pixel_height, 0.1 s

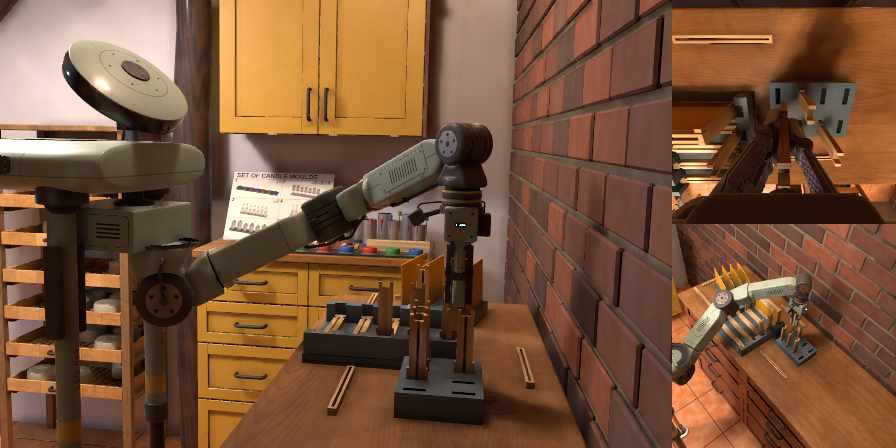R 205 252 1134, 0 100 0, -18 0 -98, 8. Base. Camera 411, 0 12 99, 100 -2 0

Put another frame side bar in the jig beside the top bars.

R427278186500500500492 B500500500
